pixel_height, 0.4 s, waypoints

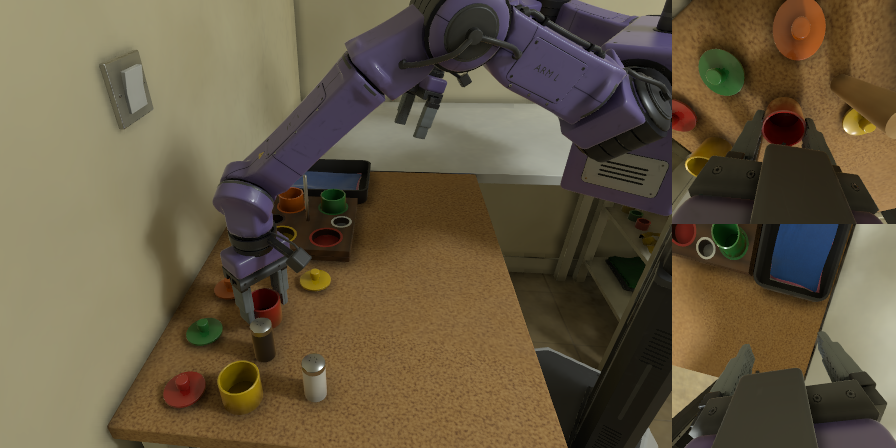R 168 369 986, -30 95 -10, -31 0 95, 92. L -131 493 518, 0 100 1, 73 0 68, 55. Base. Camera 532, -1 55 84, 100 3 0

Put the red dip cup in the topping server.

R410125163 L264276094500500500498 B500500500
